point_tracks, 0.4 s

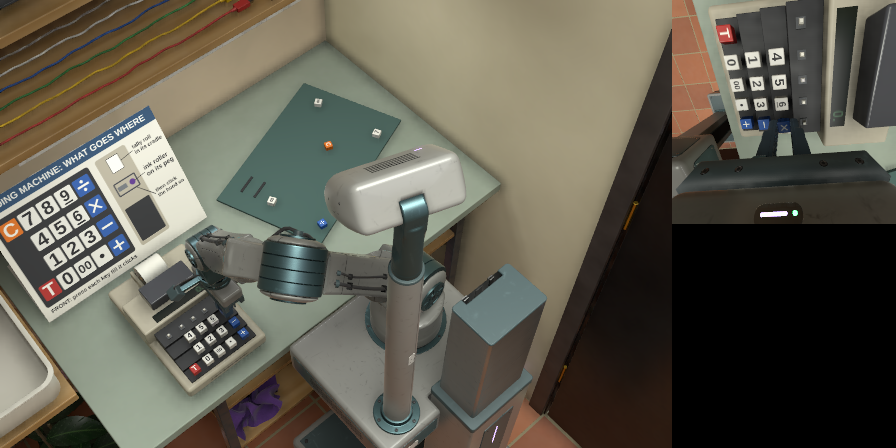R -232 172 1822, 3 57 82, -65 -62 45, 17. Base. Camera 1674, -3 -57 -82
0: (214.9, 276.0, 1.723)
1: (228.3, 312.0, 1.813)
2: (217.8, 300.2, 1.830)
base: (0.000, 0.000, 0.000)

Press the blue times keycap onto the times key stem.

0: (215.9, 279.5, 1.734)
1: (228.0, 313.7, 1.826)
2: (219.9, 304.7, 1.839)
